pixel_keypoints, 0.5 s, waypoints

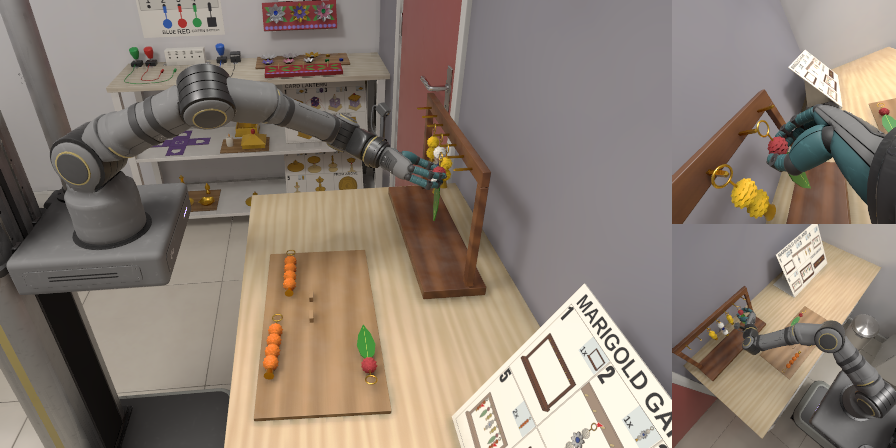R 202 -101 1010, 96 19 21, 6 60 -80, 20, tips 12 23 104, 18 56 105, 3 55 105. Base. Camera 703, -2 -84 -55

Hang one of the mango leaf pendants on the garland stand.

R557407505612419498614429510t502514496i499491497m500497499
